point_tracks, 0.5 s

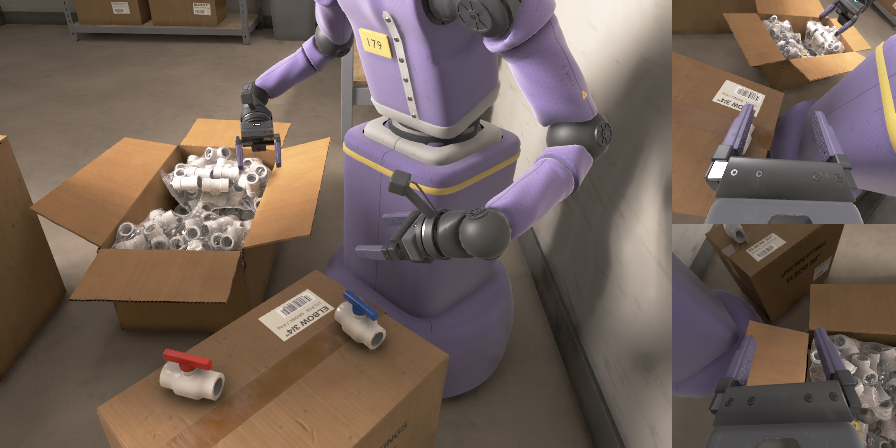R -162 -131 1094, 12 90 -42, -99 8 -12, 68. L 64 17 784, -71 2 71, 56 -60 57, 68. Camera 913, 0 -83 -56
0: (255.3, 115.2, 1.145)
1: (279.4, 159.9, 1.099)
2: (237.5, 162.6, 1.089)
10: (444.9, 233.5, 0.699)
11: (391.4, 217.1, 0.810)
12: (361.8, 252.7, 0.759)

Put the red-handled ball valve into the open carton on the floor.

0: (255.6, 115.7, 1.145)
1: (277.4, 163.3, 1.109)
2: (239.7, 159.9, 1.080)
10: (431.7, 235.4, 0.690)
11: (373.7, 230.3, 0.792)
12: (354.6, 254.0, 0.756)
